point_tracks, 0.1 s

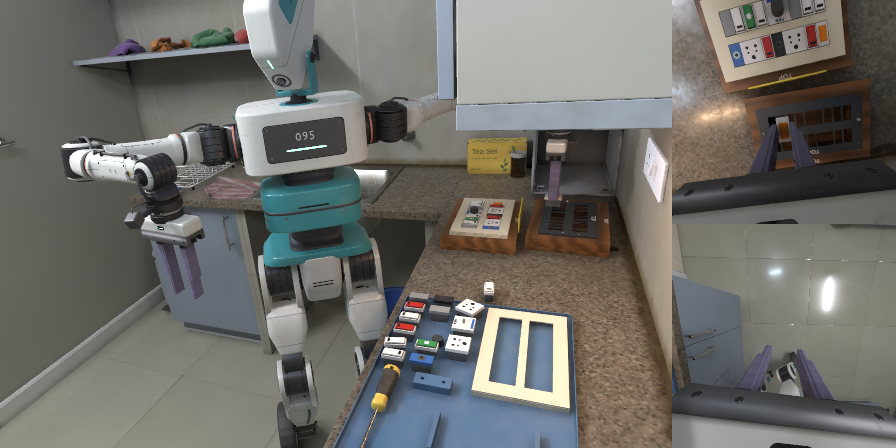R -313 137 1016, 11 91 40, -87 -11 49, 46. L 620 -84 1370, 10 92 39, 45 -39 80, 21. Base. Camera 666, -11 -91 -39
0: (172.8, 236.5, 0.968)
1: (197.9, 290.6, 1.000)
2: (175.7, 285.1, 1.032)
10: (556.1, 152.4, 1.324)
11: (553.5, 191.1, 1.387)
12: (552.2, 196.0, 1.354)
base: (0.000, 0.000, 0.000)

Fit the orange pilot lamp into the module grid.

0: (172.8, 236.4, 0.968)
1: (197.9, 290.4, 0.999)
2: (175.6, 285.0, 1.031)
10: (568.7, 147.3, 1.354)
11: (565.6, 186.3, 1.410)
12: (565.2, 188.6, 1.393)
